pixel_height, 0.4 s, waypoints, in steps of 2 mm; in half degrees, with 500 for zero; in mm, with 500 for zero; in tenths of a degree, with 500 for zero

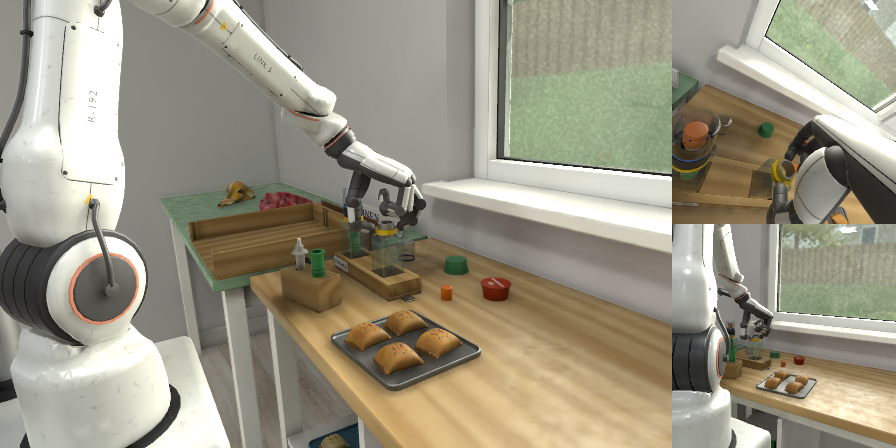R 84 255 895, 1 100 1, 100 -1 8, 25, tips 23 34 155, 24 98 156, 9 63 93, -14 60 83, -30 58 76. Base. Camera 1192, -2 25 97, 100 7 0

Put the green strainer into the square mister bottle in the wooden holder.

R382209493500500500504t500498500i499503500m500499508r500499502l500499506 B500500500
